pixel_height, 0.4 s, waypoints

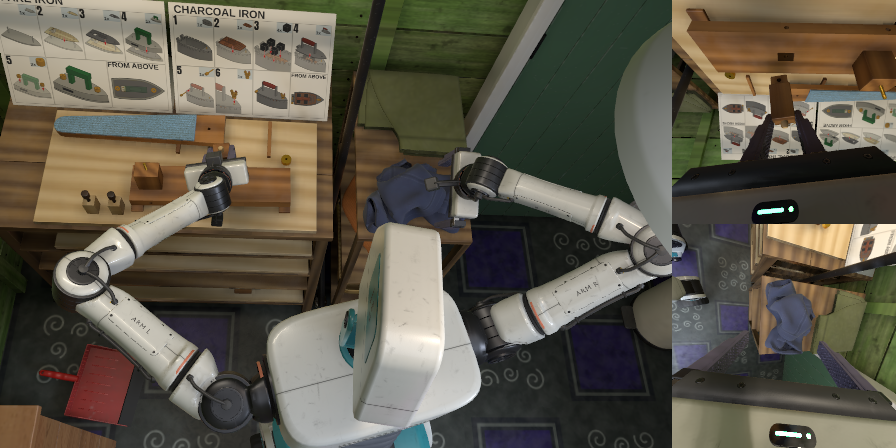R 365 1153 606, -3 94 34, 4 -34 94, 128. L -137 1234 729, -4 65 76, -98 12 -15, 39. Base. Camera 1425, 10 91 41, 99 -11 0

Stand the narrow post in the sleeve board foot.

R442193273 L219161173501512513490 B500500500
